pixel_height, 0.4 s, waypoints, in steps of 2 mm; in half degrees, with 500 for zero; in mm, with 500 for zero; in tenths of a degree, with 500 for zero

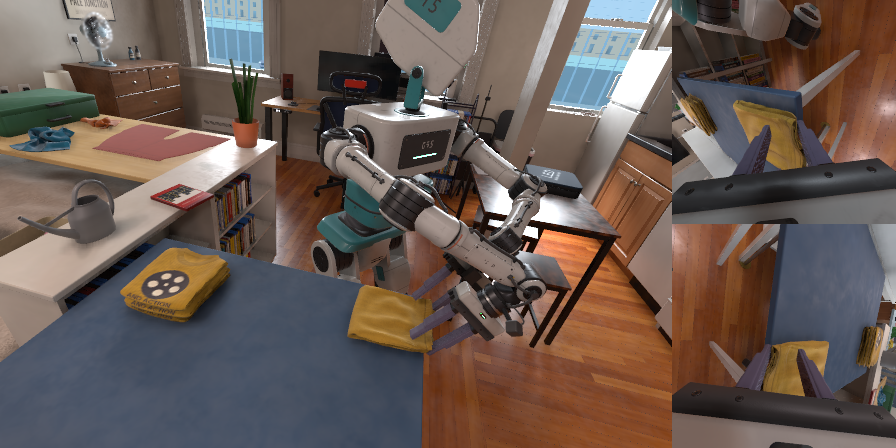R 259 611 524, -65 76 1, -74 -64 19, 48. L 292 611 654, -67 73 -15, 74 64 -19, 48. Base. Camera 1442, 4 51 86, 100 -9 0

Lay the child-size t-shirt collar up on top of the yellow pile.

R423341413499499499496 L424302413500500500495 B500500500
